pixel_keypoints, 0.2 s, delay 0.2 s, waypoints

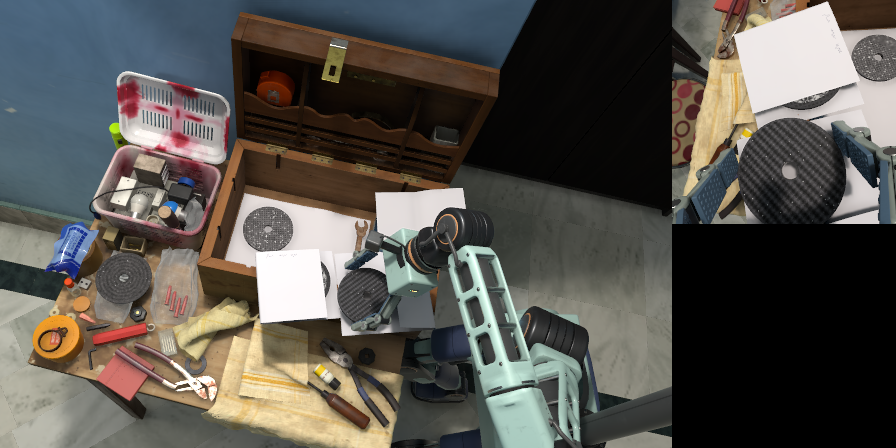R 38 128 1113, -54 42 73, -9 -89 44, 105. Camera 1240, 11 -44 -89

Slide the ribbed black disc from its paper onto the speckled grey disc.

R553554462516640466508547464
